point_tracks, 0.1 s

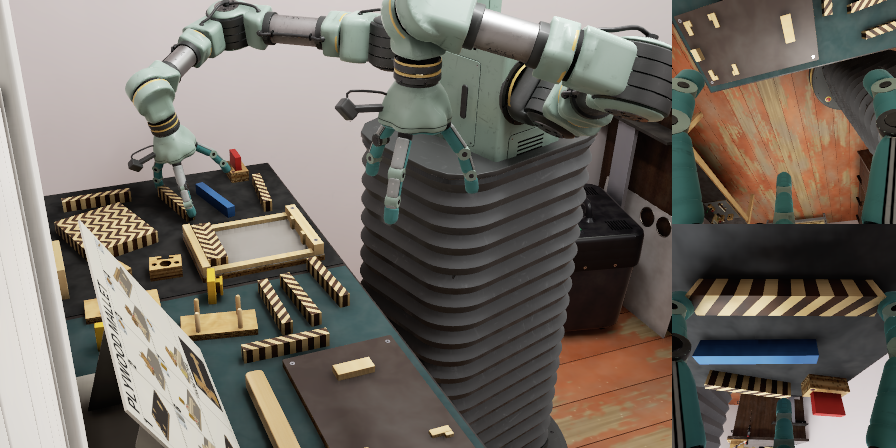R -303 -76 1777, 25 76 60, -11 -60 80, 142, tips 0 -87 144, 77 46 143, -73 42 145. L 101 -49 1126, 0 88 47, -61 -38 70, 142, tips 0 82 147, 71 -41 147, -71 -41 147. Base. Camera 812, 0 -88 -47
0: (171.0, 140.3, 1.705)
1: (190.5, 209.2, 1.713)
2: (192.8, 166.0, 1.842)
3: (0.000, -0.087, 0.144)
4: (0.077, 0.046, 0.143)
5: (-0.073, 0.042, 0.145)
10: (415.0, 101.2, 1.069)
11: (372.1, 166.3, 1.182)
12: (453.3, 208.6, 1.069)
13: (0.000, 0.082, 0.147)
14: (0.071, -0.041, 0.147)
15: (-0.071, -0.041, 0.147)
base: (0.000, 0.000, 0.000)

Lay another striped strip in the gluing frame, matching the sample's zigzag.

0: (171.5, 141.7, 1.707)
1: (191.0, 210.5, 1.715)
2: (193.3, 167.2, 1.844)
3: (0.000, -0.086, 0.143)
4: (0.071, 0.040, 0.146)
5: (-0.069, 0.040, 0.146)
10: (415.2, 101.4, 1.069)
11: (372.2, 166.4, 1.182)
12: (453.5, 208.8, 1.069)
